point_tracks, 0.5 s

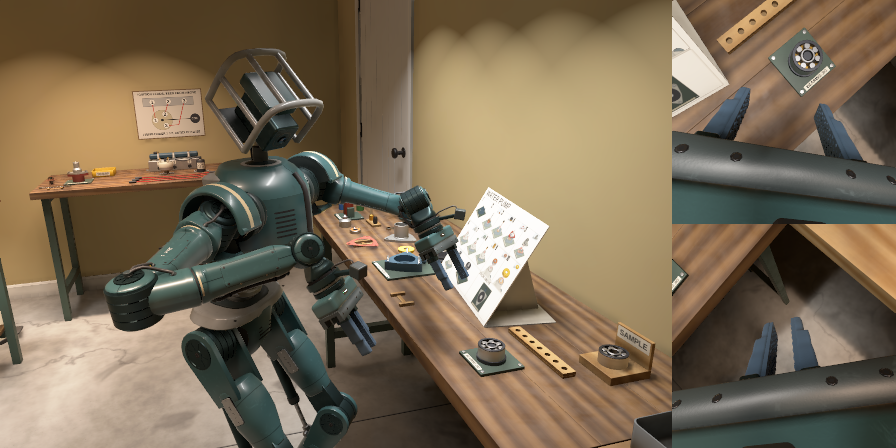R 56 223 1008, 54 84 5, -36 29 -89, 17. L 284 130 1291, 45 89 -7, -62 25 -74, 72. Base. Camera 676, -3 -96 -29
0: (330.2, 289.8, 1.001)
1: (368.4, 338.9, 1.024)
2: (362.3, 348.6, 0.991)
10: (430.9, 232.9, 1.300)
11: (445.5, 284.4, 1.257)
12: (463.1, 271.7, 1.325)
base: (0.000, 0.000, 0.000)

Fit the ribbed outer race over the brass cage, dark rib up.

done
